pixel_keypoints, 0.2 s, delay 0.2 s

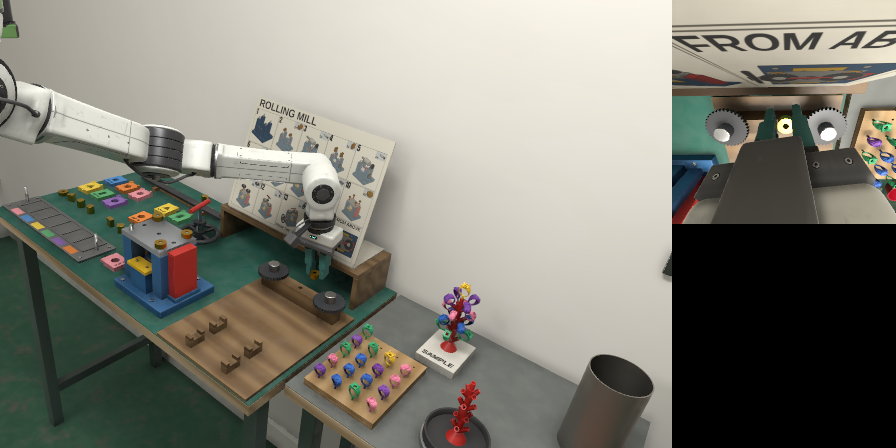R -43 106 1214, -6 83 56, 88 31 -37, 24. Base. Camera 741, 12 -88 -46

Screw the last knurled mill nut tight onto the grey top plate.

R451461476446527474454531480 B500500500
